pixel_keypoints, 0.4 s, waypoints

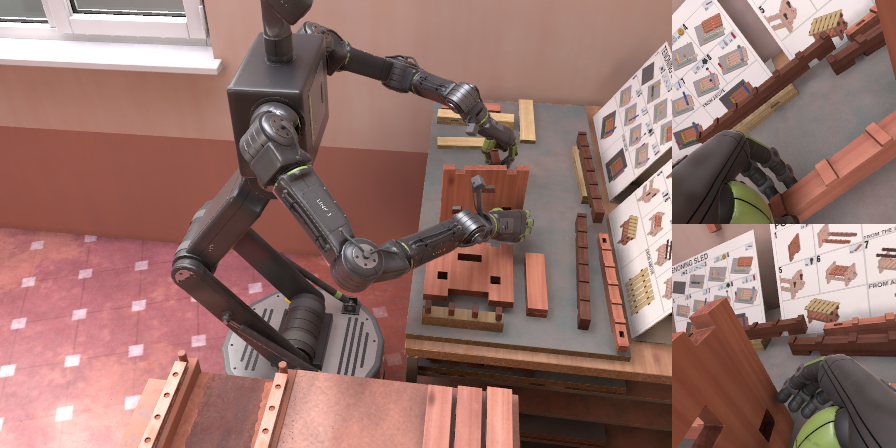R 419 -22 1703, 14 -12 98, 99 6 -13, 47, tips 14 16 124, 21 78 125, 3 77 125, -12 78 121, -28 79 109. L 429 -156 1843, 6 75 66, -100 -1 9, 16, tips 10 -30 124, 24 -61 125, 0 -60 124, -10 -43 55, -22 -42 51. Base. Camera 1972, -4 -76 -65

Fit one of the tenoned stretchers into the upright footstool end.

R674491502656482501680484502t505502501i500498501m500500500r500500500l500500500 L665360491657417491664417492t511461482i497516494m505518490r500500500l500500500 B500500500
